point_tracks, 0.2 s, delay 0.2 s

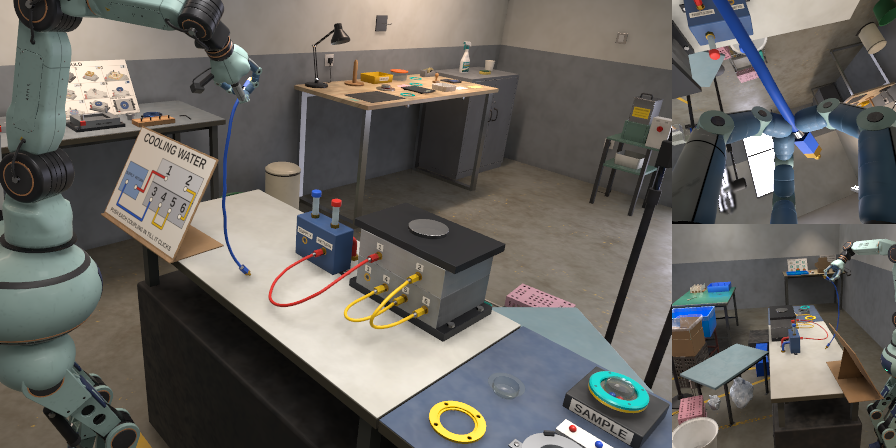R -212 -304 1325, 22 43 88, -21 -86 47, 3, tips 0 -1 132, 14 10 132, -8 5 131. Base. Camera 1612, 7 -91 -40
0: (225.9, 59.7, 1.220)
1: (246.2, 98.1, 1.320)
2: (244.9, 90.9, 1.331)
3: (0.000, -0.001, 0.132)
4: (0.014, 0.010, 0.132)
5: (-0.008, 0.005, 0.131)
base: (0.000, 0.000, 0.000)

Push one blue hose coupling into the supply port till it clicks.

0: (225.7, 55.4, 1.168)
1: (249.0, 99.5, 1.260)
2: (248.5, 88.7, 1.277)
3: (0.000, 0.017, 0.115)
4: (-0.012, -0.007, 0.109)
5: (0.012, -0.007, 0.109)
